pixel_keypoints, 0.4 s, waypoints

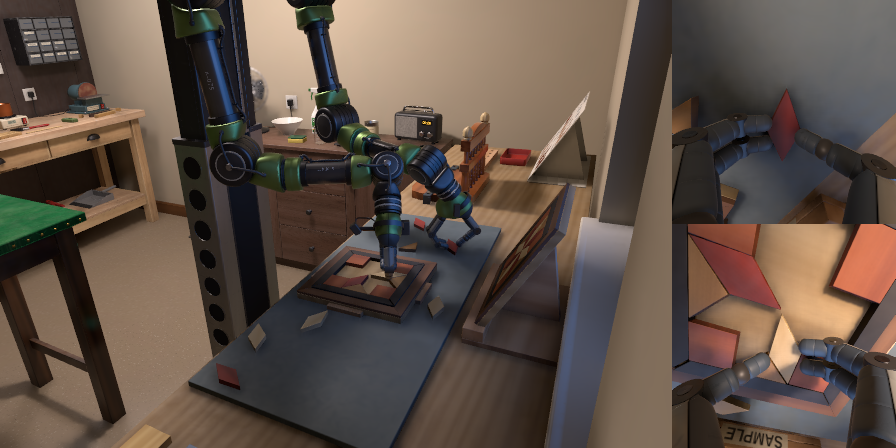R 121 116 1097, 5 92 39, 8 -39 92, 28, tips 0 -22 129, 12 22 131, -12 23 131. L 302 60 1250, 5 92 40, 100 -3 -6, 21, tips 0 19 128, 12 -20 131, -12 -18 131. Base. Camera 581, -5 -92 -39

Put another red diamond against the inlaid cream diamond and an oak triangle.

R551499498552579495551562501t500499501i500500500m500500500 L616466498619529499609530498t500495498i500504498m500503498 B500500500
